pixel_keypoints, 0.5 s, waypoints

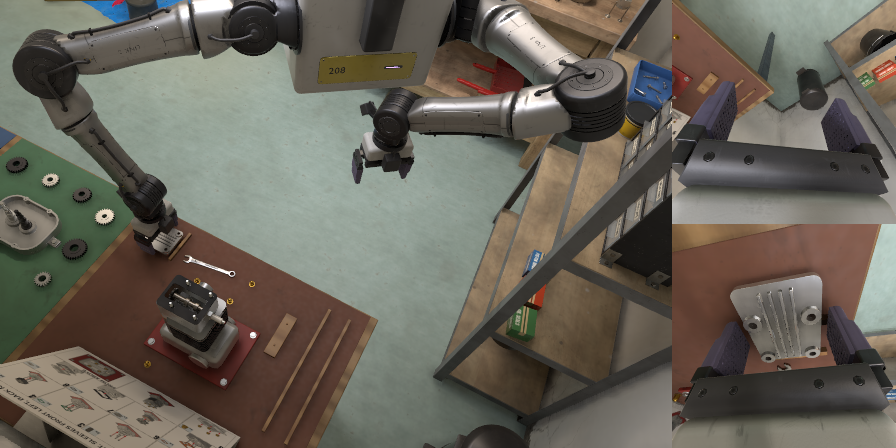R -451 26 1280, -11 53 84, 43 -74 52, 86. L 95 -115 1095, -12 53 84, 97 -12 21, 94. Base. Camera 1164, 12 -53 -84

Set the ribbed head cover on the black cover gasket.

R314475502316529510331500493 L554364500 B500500500
